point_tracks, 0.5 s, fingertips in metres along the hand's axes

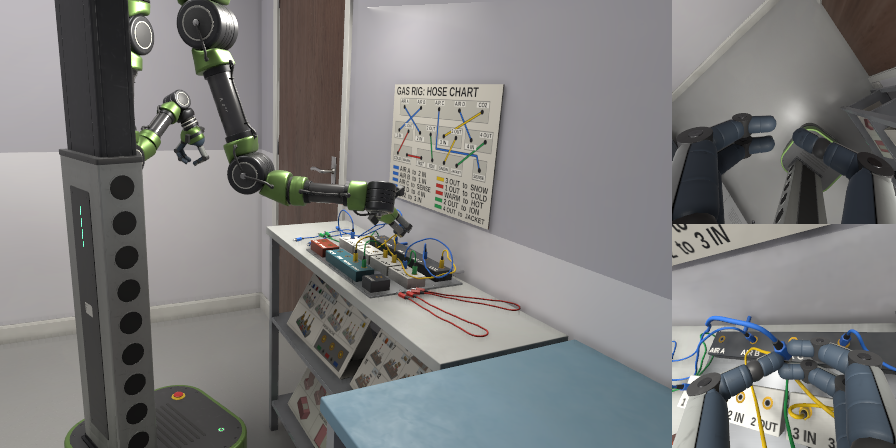R 186 18 1513, 51 50 70, 58 40 -71, 0, tips 0 -9 130, 12 11 131, -12 1 127. L -547 -227 1969, -20 83 52, 93 32 -16, 16, tips 0 17 130, 12 -16 131, -12 -16 130. Base. Camera 1334, 3 -97 -24
0: (380.2, 207.6, 1.429)
1: (396.7, 227.6, 1.520)
2: (401.3, 230.4, 1.506)
3 thumb: (0.000, -0.009, 0.130)
4 index: (0.012, 0.011, 0.131)
5 middle: (-0.012, 0.001, 0.127)
10: (191.8, 133.8, 1.907)
11: (194.4, 164.5, 1.966)
12: (185.9, 161.6, 1.972)
13 thumb: (0.000, 0.017, 0.130)
14 index: (0.012, -0.016, 0.131)
15 middle: (-0.012, -0.016, 0.130)
base: (0.000, 0.000, 0.000)

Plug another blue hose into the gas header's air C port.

0: (383.1, 216.3, 1.432)
1: (398.5, 236.5, 1.523)
2: (403.0, 239.7, 1.509)
3 thumb: (0.000, 0.002, 0.122)
4 index: (0.012, -0.001, 0.125)
5 middle: (-0.012, -0.001, 0.126)
10: (191.9, 133.8, 1.907)
11: (194.4, 164.5, 1.966)
12: (185.9, 161.6, 1.972)
13 thumb: (0.000, 0.018, 0.130)
15 middle: (-0.012, -0.015, 0.131)
